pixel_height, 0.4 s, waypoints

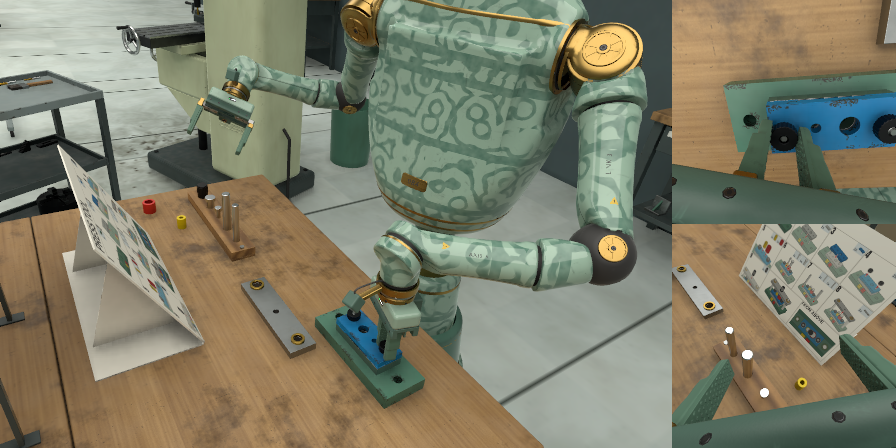R -254 461 1107, -22 57 -79, -93 -37 0, 110. L 141 629 626, 1 100 0, -28 1 96, 26. Base. Camera 699, 4 52 85, 100 -8 0

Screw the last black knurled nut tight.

R214138238500500500500 L386345070501557500515 B500500500
